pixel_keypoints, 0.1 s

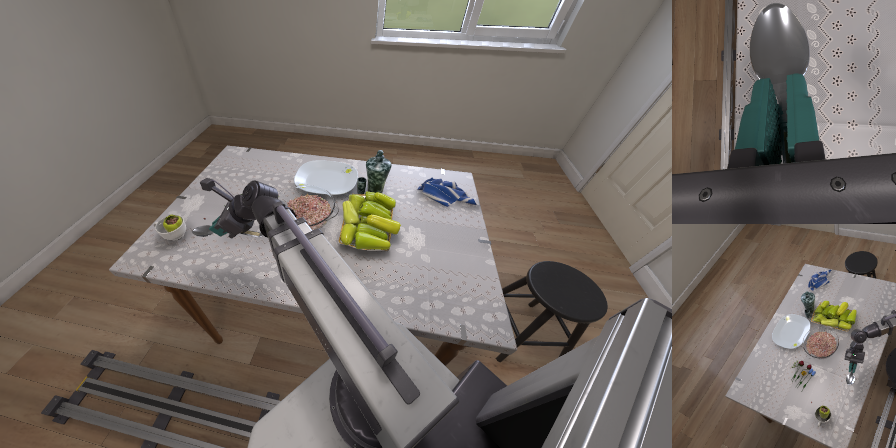R -320 10 727, -76 41 50, 7 -72 69, 9. Base. Camera 699, 0 -70 -72

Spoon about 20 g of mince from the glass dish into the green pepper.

R412488529385518531387510523 B500500500
